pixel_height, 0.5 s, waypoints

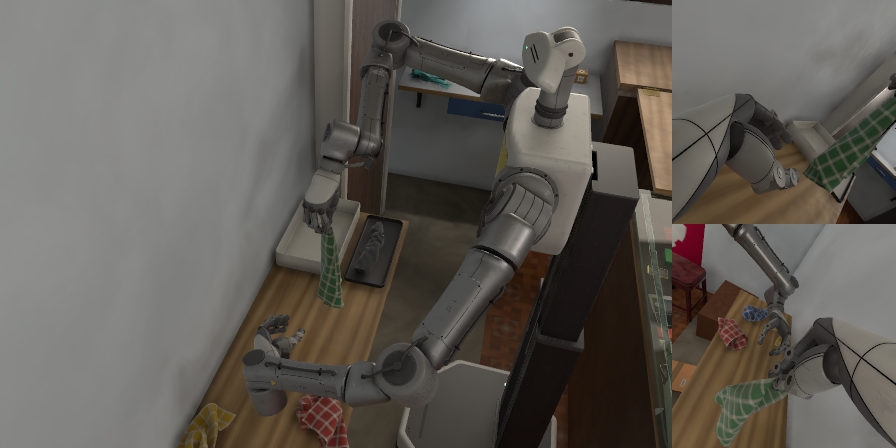R -18 1005 1129, 3 100 -2, -51 0 -86, 0, tips 18 45 135, 28 51 135, 7 53 137, -12 51 131. L -98 1185 961, 59 31 75, 78 0 -62, 36, tips 14 -25 134, 25 -77 135, 7 -77 135, -12 -77 131. Base. Camera 1371, 1 66 75, 100 -1 0

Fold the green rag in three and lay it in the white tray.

R324227368496488494500t503528488i492486493m499490495r500501500 L291326185499499501499t500501500i500499500m500500500r500500500 B500500500
